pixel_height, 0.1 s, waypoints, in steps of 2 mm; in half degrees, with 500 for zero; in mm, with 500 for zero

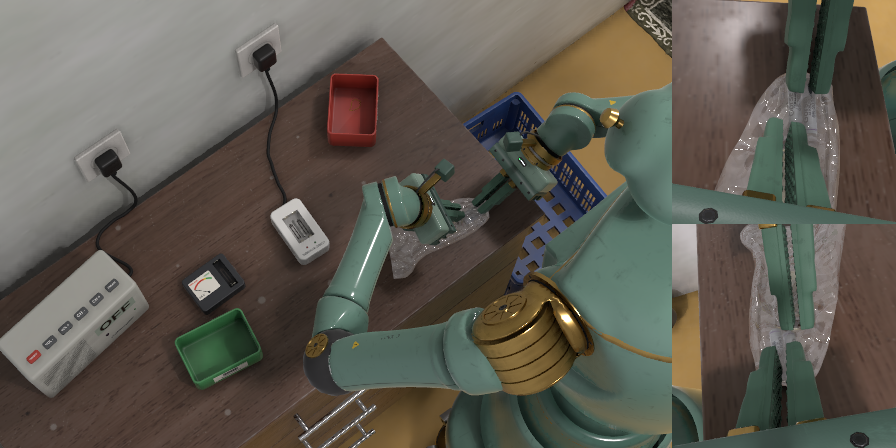R 208 1716 727, -66 61 -43, -54 0 84, 6. L 161 1726 715, 59 77 25, 40 0 -92, 4. Camera 2502, -2 93 37, 100 2 0

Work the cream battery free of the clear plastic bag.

R482203392500499499502 L453213387500501500503
